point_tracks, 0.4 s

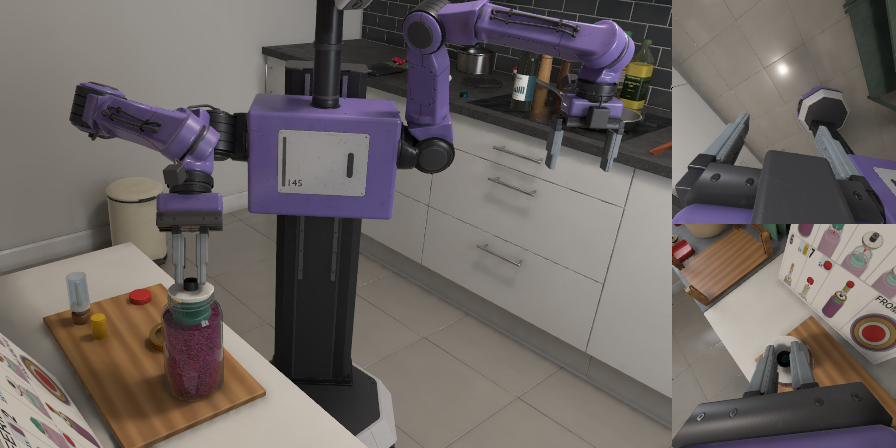R -215 78 938, 5 97 -22, -99 2 -16, 21. L 453 -115 1187, -6 90 42, -100 -5 -3, 94. Base. Camera 687, 6 -90 -42
0: (189.6, 197.4, 0.965)
1: (203.6, 275.3, 0.942)
2: (175.3, 276.1, 0.935)
10: (592.1, 98.0, 1.136)
11: (547.4, 159.9, 1.185)
12: (607.6, 162.9, 1.189)
base: (0.000, 0.000, 0.000)

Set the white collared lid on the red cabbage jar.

0: (189.4, 199.8, 0.956)
1: (196.5, 279.6, 0.942)
2: (182.7, 280.0, 0.938)
